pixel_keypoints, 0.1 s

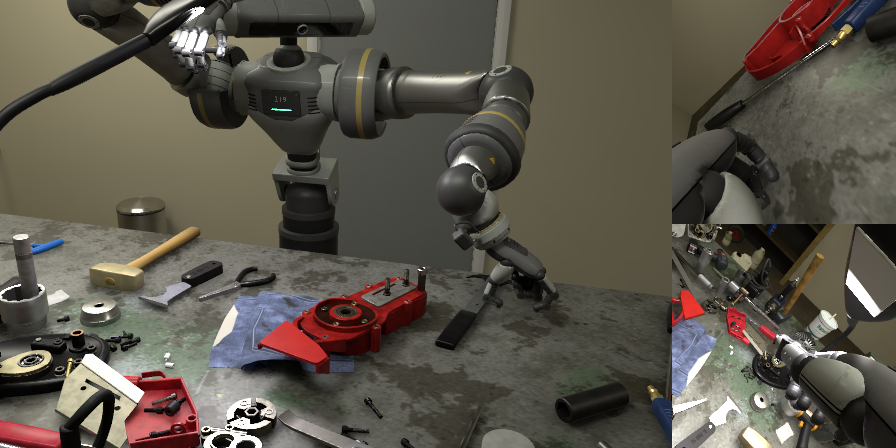R -211 -254 1000, -1 94 34, -28 32 -90, 0, tips 54 80 67, 19 67 88, 4 71 93, -11 66 89, -26 58 76. L 271 130 895, -2 94 34, -98 -9 20, 27, tips 13 -12 90, 14 -67 91, 5 -37 62, -8 -34 56, -18 -32 50. Camera 445, 1 -94 -34

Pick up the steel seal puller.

R370159500t500500500i500500500m500500500r500500500l500500501 L681513501657622502687627501t500500500i500500500m500500500r500500500l500500500
